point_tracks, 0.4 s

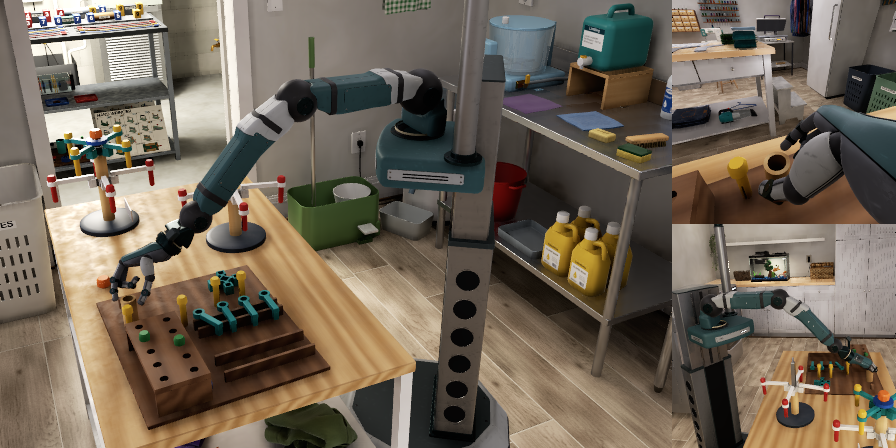R -470 166 1637, -16 96 -23, -97 -11 21, 31, tips 15 15 124, 15 78 125, 7 44 74. Base. Camera 978, 0 -89 -46
0: (139.3, 245.1, 1.665)
1: (137.9, 297.8, 1.632)
2: (117.4, 294.8, 1.643)
3: (0.015, 0.015, 0.124)
4: (0.015, 0.078, 0.125)
5: (0.007, 0.044, 0.074)
base: (0.000, 0.000, 0.000)

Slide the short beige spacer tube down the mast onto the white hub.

0: (139.8, 248.1, 1.669)
1: (138.0, 300.7, 1.636)
2: (118.3, 297.8, 1.646)
3: (0.016, 0.018, 0.124)
4: (0.015, 0.076, 0.125)
